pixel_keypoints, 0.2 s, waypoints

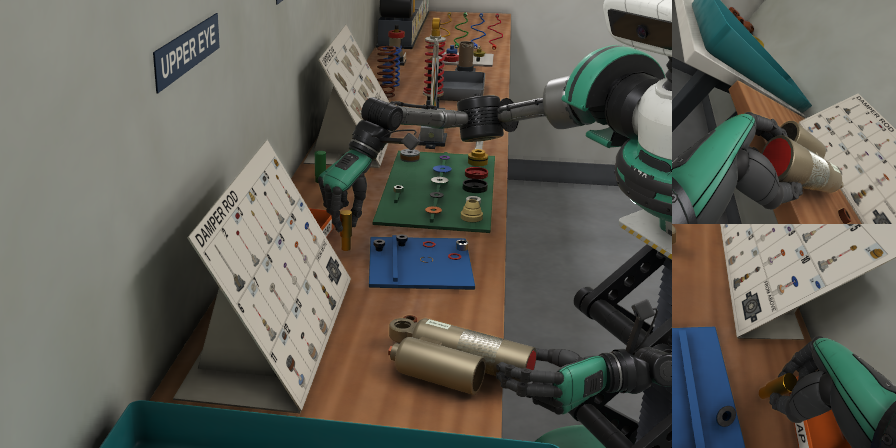R 18 -2 1752, 0 92 40, -77 25 -59, 10, tips 15 29 124, 15 62 126, 7 45 62, -10 43 56, -22 42 51. L 266 211 1371, -89 -15 43, 46 -36 81, 49, tips 14 -12 124, 24 -76 125, 7 -75 126, -10 -43 56, -22 -42 51. Base. Camera 767, 0 -92 -40

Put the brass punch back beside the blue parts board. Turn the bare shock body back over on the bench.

R508409499512494498504498501t502517495i503482494m500500500r500499500l500500501 L753735500679696495669721504t502456486i497524493m500518495r500500500l501501501 B500500500
